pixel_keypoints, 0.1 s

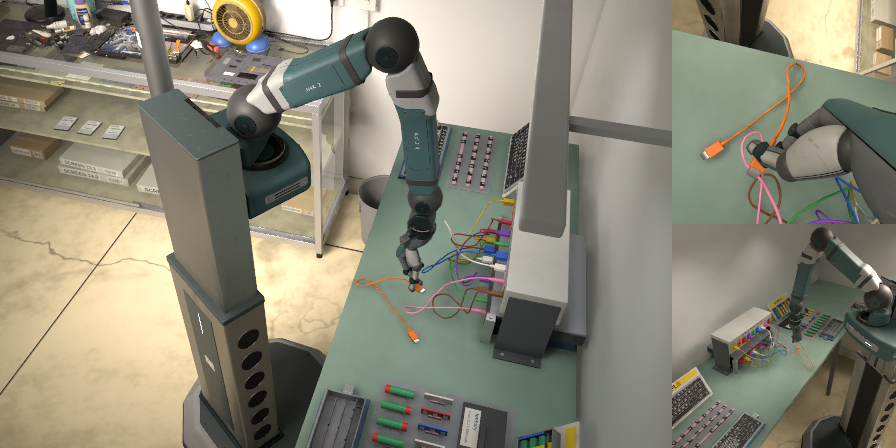R 202 136 1508, 38 90 21, -50 1 87, 0, tips 48 45 118, 21 45 120, 6 41 64. Base. Camera 1255, 0 -72 -69

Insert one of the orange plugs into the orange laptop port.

R565496510589560514583560513t488506501i500498499m500500500 B500500500
